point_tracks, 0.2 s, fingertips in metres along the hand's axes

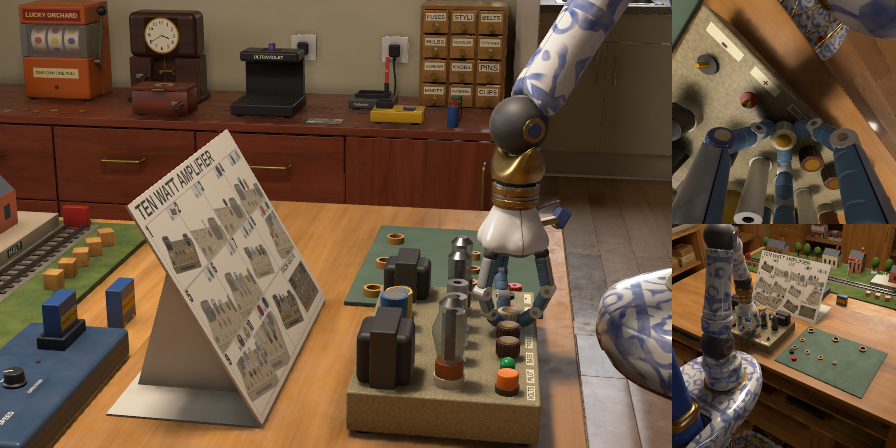R 227 117 1382, -1 96 29, 12 29 -95, 24, tips 0 -20 146, 17 11 146, -17 10 146. Base. Camera 594, 0 -96 -30
0: (512.6, 224.9, 1.347)
1: (503.0, 305.9, 1.403)
2: (512.3, 318.4, 1.361)
3 thumb: (0.000, -0.020, 0.146)
4 index: (0.017, 0.011, 0.146)
5 middle: (-0.017, 0.010, 0.146)
base: (0.000, 0.000, 0.000)

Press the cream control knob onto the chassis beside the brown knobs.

0: (512.6, 224.3, 1.347)
1: (502.3, 304.5, 1.406)
2: (513.0, 318.9, 1.358)
3 thumb: (0.000, -0.024, 0.145)
4 index: (0.020, 0.013, 0.145)
5 middle: (-0.020, 0.012, 0.145)
